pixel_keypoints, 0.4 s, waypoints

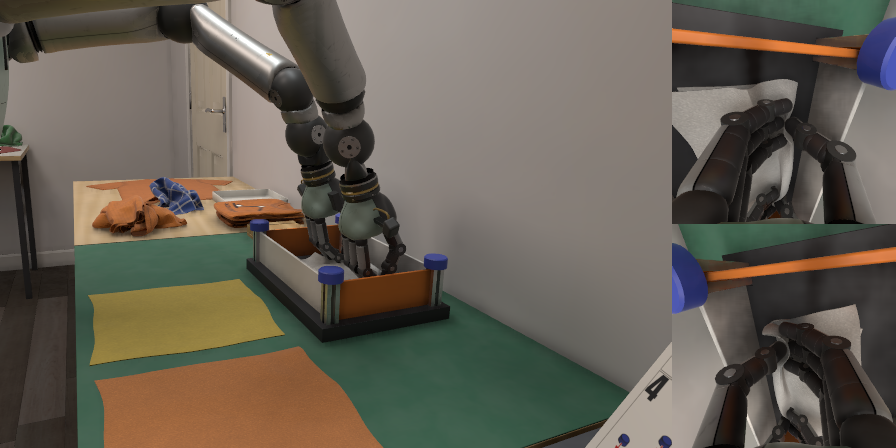R 75 87 863, 24 90 37, -87 37 -34, 0, tips 0 -6 143, 23 4 146, 0 11 148, -23 5 145. L 9 54 998, 25 90 35, 86 -38 34, 0, tips 0 10 144, 23 -1 145, 0 -7 148, -23 -2 145. Base. Camera 330, 4 -97 -23

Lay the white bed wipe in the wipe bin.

R527476496554569500534582493t500485501i500516501m500509498r500514501 L486451498511533502494544495t500511500i500482501m500488499r500482501 B500500500
